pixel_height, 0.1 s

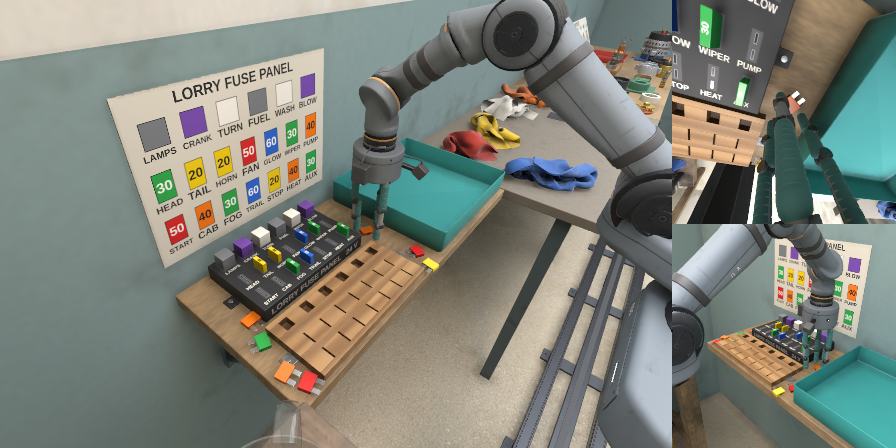R 95 512 663, 0 100 0, -41 0 91, 44. Base. Camera 542, 2 61 79, 100 -3 0

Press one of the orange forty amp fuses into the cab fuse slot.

R369226028500500500500 B500500500
